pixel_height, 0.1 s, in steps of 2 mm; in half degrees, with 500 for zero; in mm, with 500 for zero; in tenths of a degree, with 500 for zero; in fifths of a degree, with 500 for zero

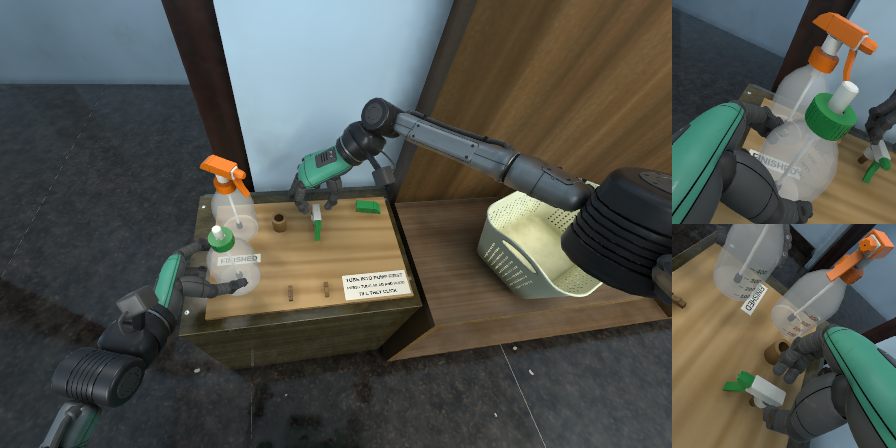R 0 464 368, 0 100 0, -99 0 -13, 32, tips 15 23 125, 23 70 126, 6 69 126, -10 40 66, -22 39 59. L -148 466 226, 69 53 49, 59 -2 -81, 69, tips 16 -5 124, 24 -90 125, 7 -89 125, -10 -43 55, -22 -42 51. Base. Head -10 25. Camera 975, 7 82 57, 100 -9 0

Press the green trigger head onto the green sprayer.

R315207250500500500493t500505499i500497499m500496499r500500500l500500500 L228264255500500500485t501479498i499509500m500510499r500500500l500500500 B500500500
